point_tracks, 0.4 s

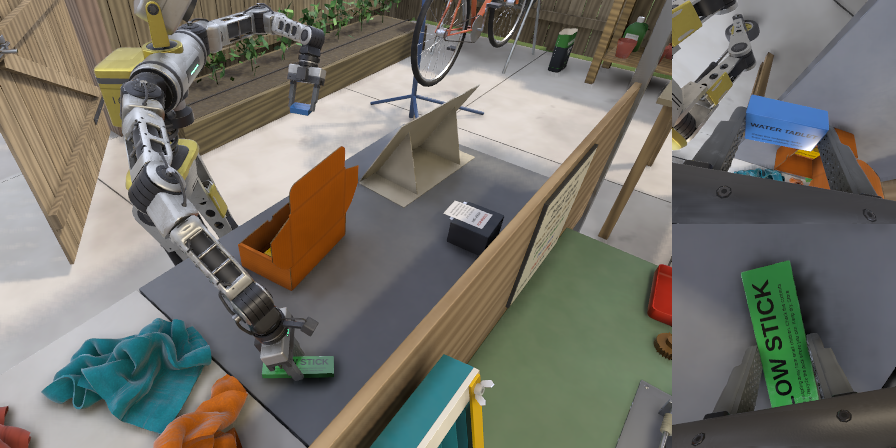R -81 295 945, 34 72 61, 2 64 -77, 42. L -110 -381 1448, -17 96 23, 93 23 -28, 64. Base. Camera 1659, 0 -77 -64
0: (272.5, 330.4, 0.872)
1: (297.3, 350.3, 0.969)
2: (296.0, 376.2, 0.921)
10: (306.9, 66.2, 1.421)
11: (313.0, 106.9, 1.436)
12: (289.2, 102.7, 1.460)
base: (0.000, 0.000, 0.000)

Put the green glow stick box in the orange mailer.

0: (271.4, 323.5, 0.858)
1: (296.7, 344.9, 0.954)
2: (295.3, 369.8, 0.908)
10: (306.9, 66.2, 1.421)
11: (312.5, 106.8, 1.437)
12: (289.5, 102.7, 1.459)
